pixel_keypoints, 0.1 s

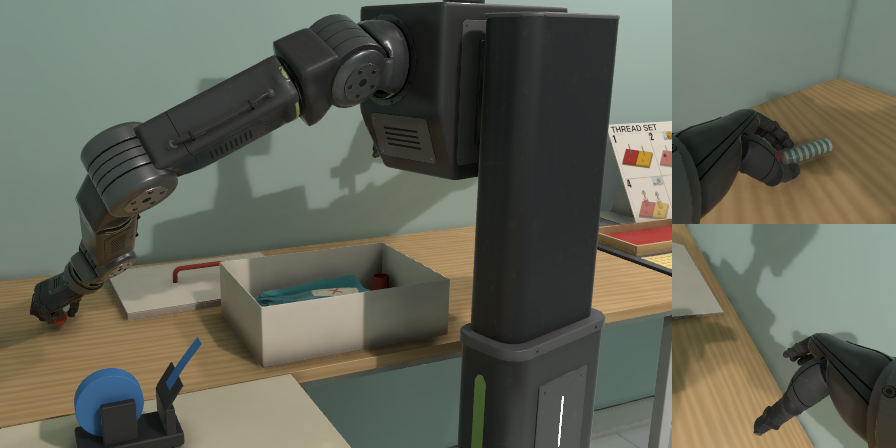R 127 -155 1609, 0 97 25, -74 -17 65, 81, tips 12 -11 103, 17 85 105, 3 89 105, -11 91 102, -23 88 86. L -484 155 1253, -15 66 74, 97 -6 24, 20, tips 12 -22 104, 20 -54 105, 5 -54 105, -8 -34 50, -18 -34 45. Base. Camera 492, 0 -97 -25

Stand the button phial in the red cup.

R556316500t501500500i500504498m500500500r500500500l500500500 L214567500232629498217631501t502493498i499503500m500503499r500499500l500500500 B500500500
